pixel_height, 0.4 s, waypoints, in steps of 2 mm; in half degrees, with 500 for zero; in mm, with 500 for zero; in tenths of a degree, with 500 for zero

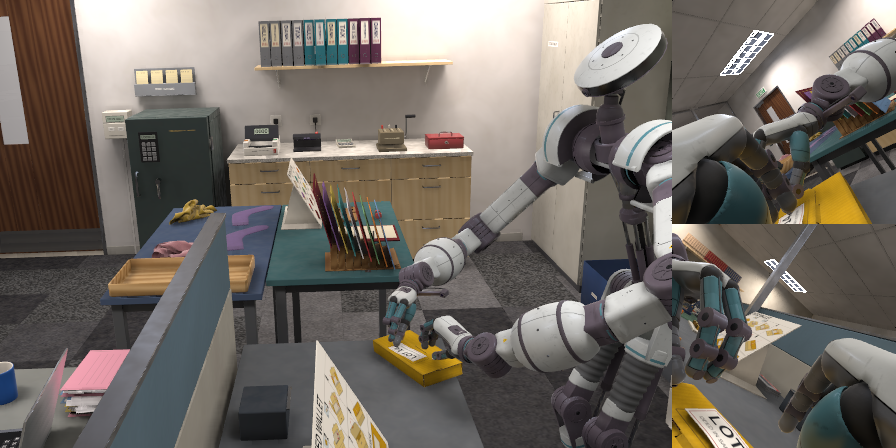R 140 840 1707, -29 76 -58, -34 -65 -68, 15, tips 21 33 153, 23 84 155, 9 54 92. L 238 835 1624, -34 74 57, 38 67 -64, 14, tips 22 -41 153, 30 -75 154, 6 -75 154. Base. Camera 1714, -1 28 96, 100 3 0

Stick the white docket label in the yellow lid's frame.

R394338435500501500512t499487502i500500500m500500500 L446347435500503501500t500500500i500500500m500500500 B500500500
